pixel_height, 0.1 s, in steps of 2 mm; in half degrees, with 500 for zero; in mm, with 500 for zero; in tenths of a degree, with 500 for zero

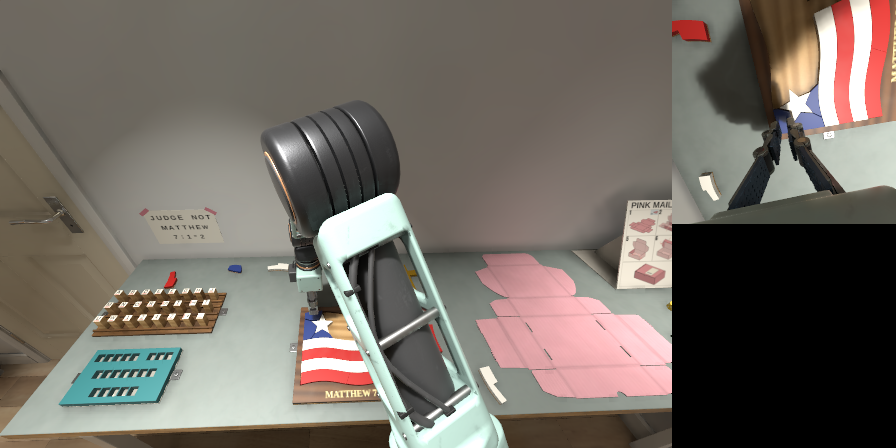R -66 622 431, 1 100 0, 11 0 -99, 12. Base. Camera 1491, 0 60 80, 100 0 0

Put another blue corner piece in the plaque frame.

R312304434 B500502500
